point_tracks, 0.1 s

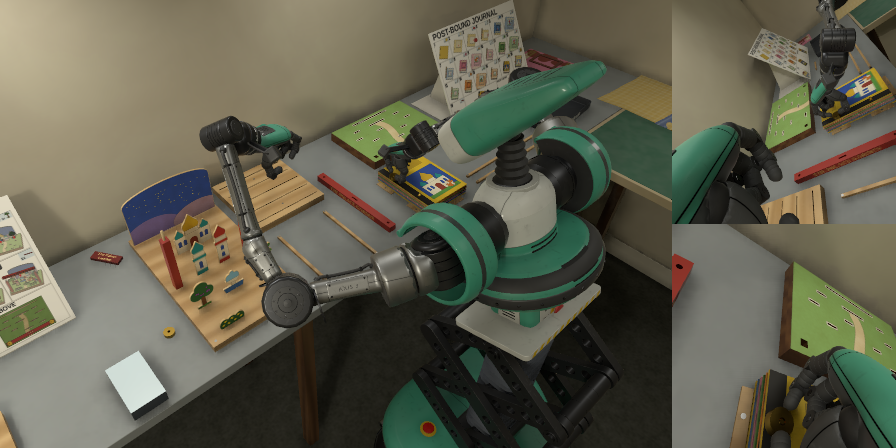R 164 -132 1538, 1 73 69, -39 -63 67, 10, tips 17 29 107, 18 64 108, 7 44 64, -10 41 58, -22 41 52. L -109 -128 1206, 16 56 81, -56 73 -39, 17, tips 17 -24 106, 17 -69 108, 7 -43 74, -10 -40 66, -21 -39 59. Base. Camera 992, 0 -73 -68
0: (396.5, 140.4, 1.456)
1: (396.0, 179.0, 1.528)
2: (391.1, 173.0, 1.548)
3: (0.017, 0.029, 0.107)
4: (0.018, 0.064, 0.108)
5: (0.007, 0.044, 0.064)
6: (-0.010, 0.041, 0.058)
7: (-0.022, 0.041, 0.052)
10: (271.4, 126.5, 1.108)
11: (280.2, 170.7, 1.199)
12: (290.2, 159.1, 1.213)
13: (0.017, -0.024, 0.106)
14: (0.017, -0.069, 0.108)
15: (0.007, -0.043, 0.074)
16: (-0.010, -0.040, 0.066)
17: (-0.021, -0.039, 0.059)
base: (0.000, 0.000, 0.000)

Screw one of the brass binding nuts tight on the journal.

0: (396.6, 137.3, 1.450)
1: (396.4, 176.6, 1.521)
2: (391.0, 169.9, 1.543)
3: (0.017, 0.026, 0.107)
4: (0.018, 0.067, 0.108)
5: (0.007, 0.044, 0.065)
7: (-0.021, 0.041, 0.052)
10: (271.3, 126.4, 1.108)
11: (280.2, 170.6, 1.199)
12: (290.2, 158.9, 1.213)
13: (0.017, -0.024, 0.107)
14: (0.017, -0.070, 0.108)
15: (0.007, -0.043, 0.073)
17: (-0.022, -0.039, 0.058)
